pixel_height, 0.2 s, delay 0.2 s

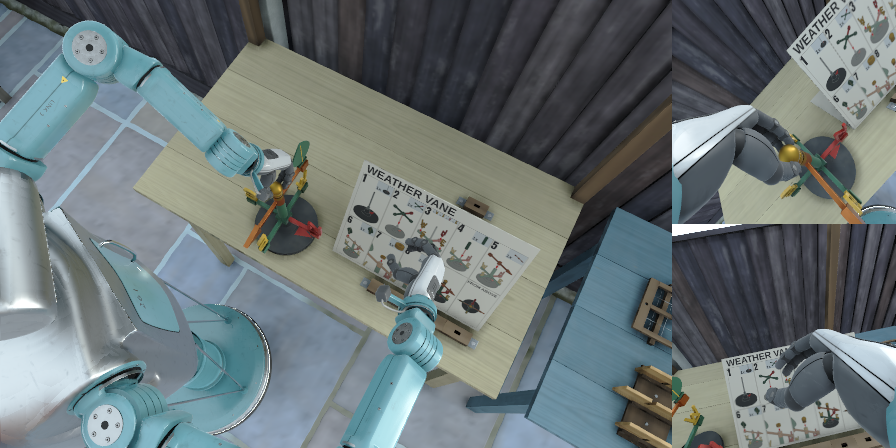R 119 933 290, -42 64 64, 84 0 54, 30, tips 15 24 124, 24 69 125, 7 69 125. L -146 1022 471, -11 97 -21, -63 -23 -75, 23, tips 15 -27 124, 24 -65 125, 6 -66 125. Base. Camera 1266, -1 94 35, 100 1 0

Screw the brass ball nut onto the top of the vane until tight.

R401252332500500500501t500500500i500500500m500500500 L275187243500601500485t500489498i499507498m500505498
